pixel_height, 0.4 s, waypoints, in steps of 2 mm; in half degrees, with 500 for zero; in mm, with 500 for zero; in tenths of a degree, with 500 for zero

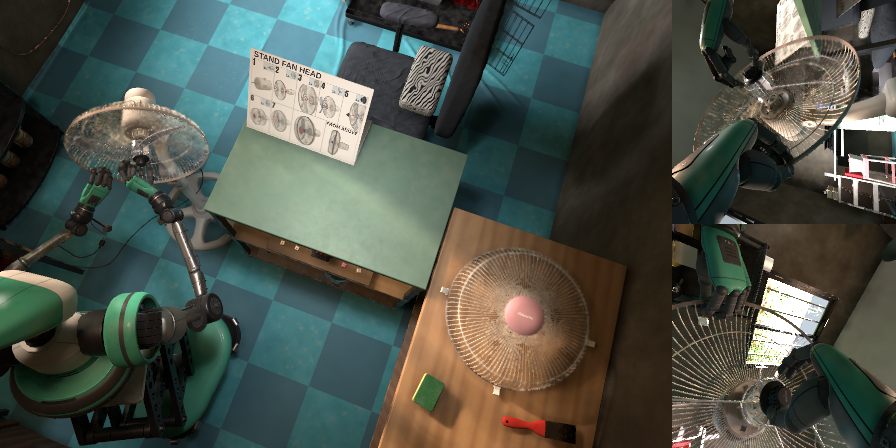R -675 1404 621, -17 12 98, -87 -48 -9, 47, tips 15 16 124, 24 77 126, 6 78 126, -10 40 66, -21 39 59. L -852 1531 645, -8 21 98, -80 57 -18, 0, tips 15 -41 124, 21 -53 125, 4 -57 123, -12 -56 120, -27 -56 108. Base. Camera 2259, 0 96 28, 100 0 0

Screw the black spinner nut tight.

R127163433500500500499t500502500i500500500m500500500r500500499l501500500 L104172364500500500500t506470485i499519490m500501500r500502499l500500500 B500500500
